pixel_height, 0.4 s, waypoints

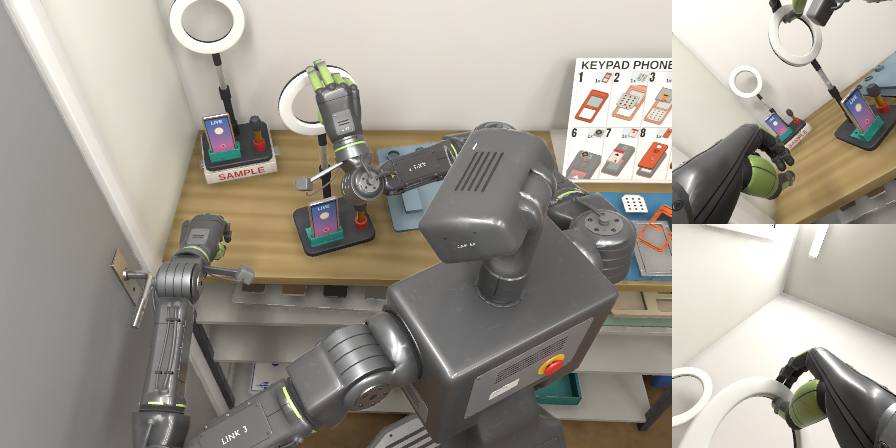R -74 736 935, -30 0 95, -6 -100 -1, 17, tips 15 33 123, 23 64 125, 7 65 125, -10 43 56, -22 42 51. L -270 962 727, 2 90 43, -5 43 -90, 4, tips 15 -37 124, 24 -56 125, 6 -56 125, -10 -40 66, -22 -39 60. Base. Camera 1148, -4 78 62, 100 5 0

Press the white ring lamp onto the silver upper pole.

R316083400500500500485t502537481i497481493m499483493r500500500l500500500 L221242186500500500501t500500500i500500500m500500500r500500500l500500500 B500500500
